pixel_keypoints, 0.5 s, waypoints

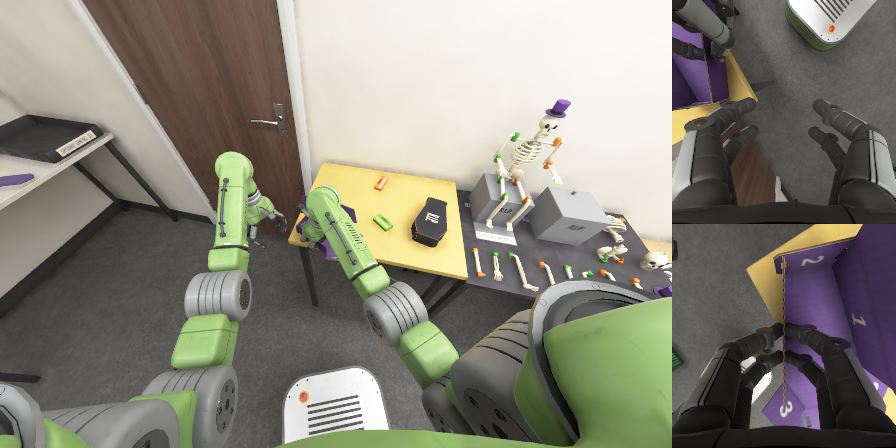R -79 59 796, -19 47 86, 66 -59 47, 0, tips 18 -6 146, 18 7 145, -18 6 146, -18 -7 145. L -218 36 741, 14 69 71, -66 60 -45, 62, tips 19 39 147, 18 -39 147, -18 -39 147, -18 39 147. Base. Camera 1517, 0 -62 -79

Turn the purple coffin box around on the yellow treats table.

R477495512475517521480515514t500512495i500484491m500482491r500516491 L420474500423527497444502503i500500500m500500500r500500500
